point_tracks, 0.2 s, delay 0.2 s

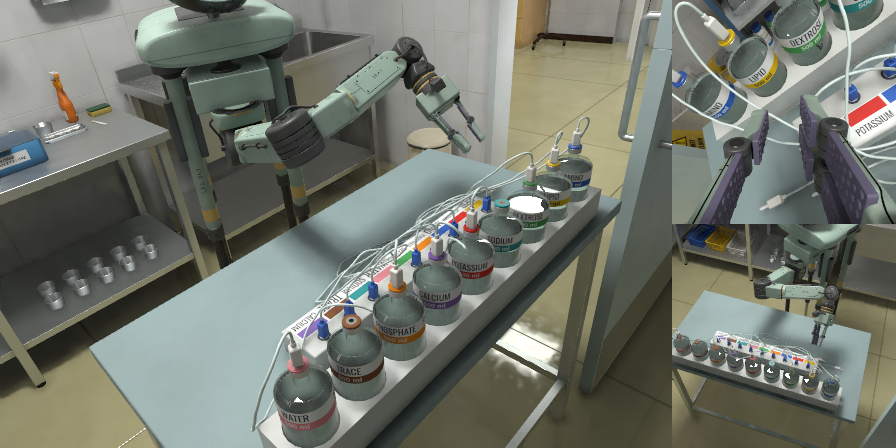R 299 -189 1096, 58 80 -17, -80 60 6, 26. Base. Camera 666, -12 -84 -53
0: (436.3, 97.5, 1.116)
1: (477.9, 131.9, 1.094)
2: (461.0, 144.4, 1.097)
base: (0.000, 0.000, 0.000)

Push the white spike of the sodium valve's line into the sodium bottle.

0: (429.1, 96.1, 1.139)
1: (462.2, 137.1, 1.128)
2: (444.0, 146.9, 1.142)
